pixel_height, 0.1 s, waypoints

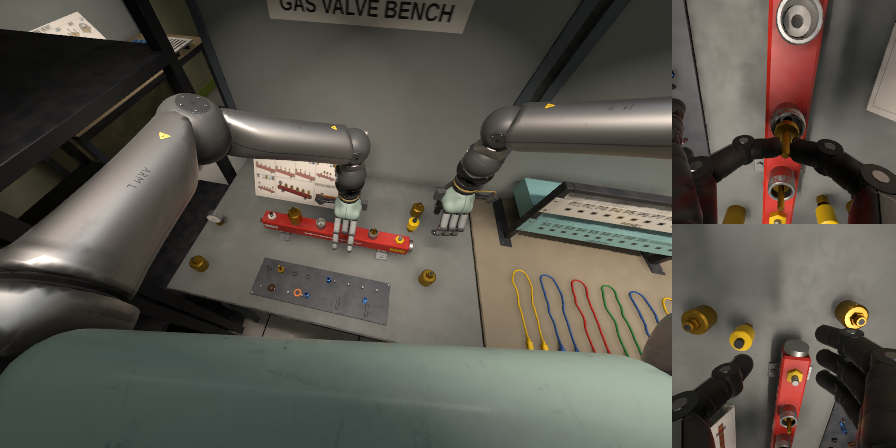R 309 568 378, -1 100 -1, -3 -1 -100, 55, tips 0 -37 144, 23 35 146, 0 36 147, -23 36 147. L 36 630 403, 1 100 1, 22 -1 98, 4, tips 0 13 128, 23 -87 141, 0 -9 130, -23 -89 140. Base. Head 2 57. Camera 746, 0 84 54, 100 0 0

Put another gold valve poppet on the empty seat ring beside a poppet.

R439219178500500500501t500499500i500500500m500500500r500500500 L346225104500500500496t500498499i500500500m500503498r500496497 B500500500 E500498
